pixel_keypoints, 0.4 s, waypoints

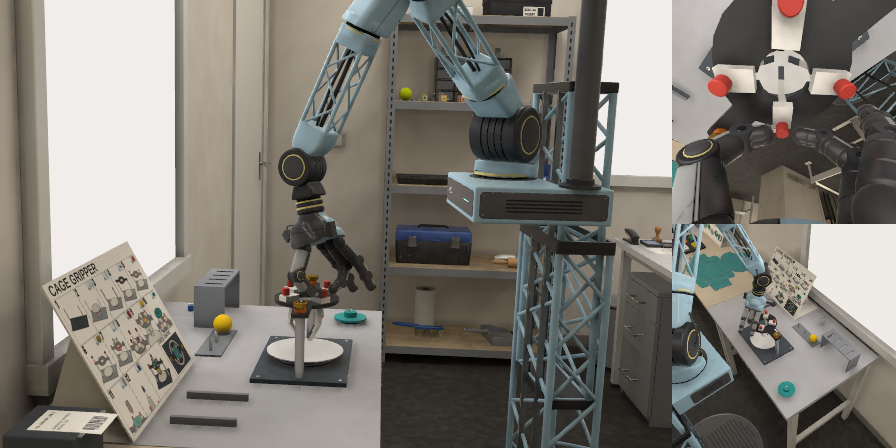R -21 150 1668, 18 98 0, 75 -14 65, 22, tips 0 -25 157, 30 102 173, 0 21 160, -30 102 172. Base. Camera 574, 3 -99 -15

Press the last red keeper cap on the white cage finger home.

R475511495476597493494590496t500496500i500521485m500505500r500522486 B500500500
